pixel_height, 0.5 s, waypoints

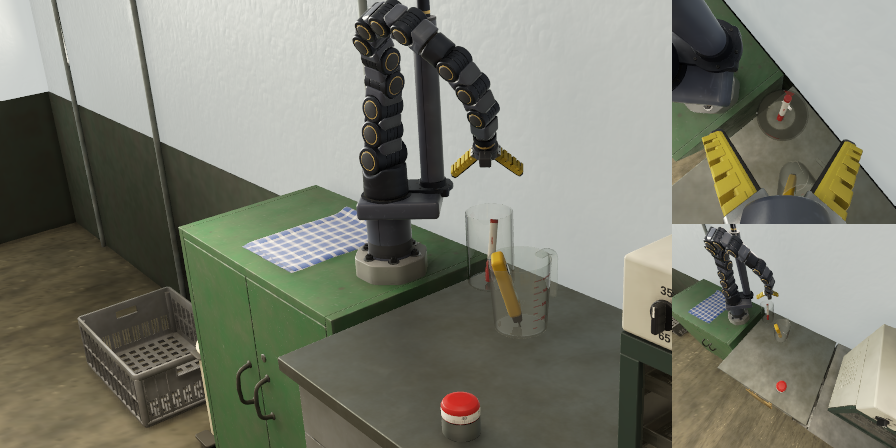R 253 597 1722, 9 87 48, 98 0 -19, 88. Camera 856, -3 37 93, 100 9 0

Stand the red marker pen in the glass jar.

done
